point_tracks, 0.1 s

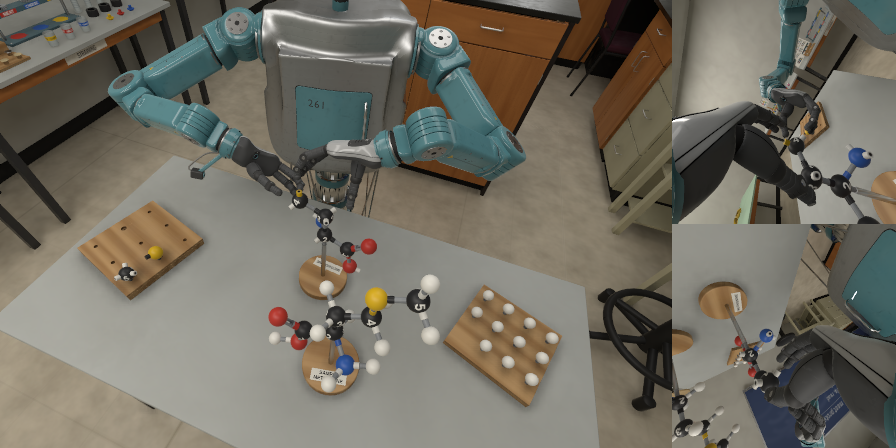R -103 -70 728, 64 67 -38, 58 -11 80, 43, tips 15 18 125, 24 76 126, 7 76 125. L -21 -71 687, -46 71 53, 85 53 3, 96, tips 15 12 123, 23 -105 124, 6 -106 125. Base. Camera 779, 5 -64 -77
0: (254.3, 155.2, 0.773)
1: (275.1, 189.8, 0.703)
2: (296.0, 189.0, 0.753)
3: (0.015, 0.018, 0.125)
4: (0.024, 0.076, 0.126)
5: (0.007, 0.076, 0.125)
10: (354.3, 135.9, 0.623)
11: (349.5, 202.7, 0.688)
12: (299.5, 171.7, 0.685)
13: (0.015, 0.012, 0.123)
14: (0.023, -0.105, 0.124)
15: (0.006, -0.106, 0.125)
base: (0.000, 0.000, 0.000)

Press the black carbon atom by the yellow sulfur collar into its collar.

0: (248.2, 150.7, 0.777)
1: (264.2, 190.5, 0.714)
2: (286.5, 188.7, 0.762)
10: (353.6, 140.5, 0.627)
11: (347.5, 207.1, 0.689)
12: (298.2, 175.2, 0.686)
13: (0.015, 0.011, 0.123)
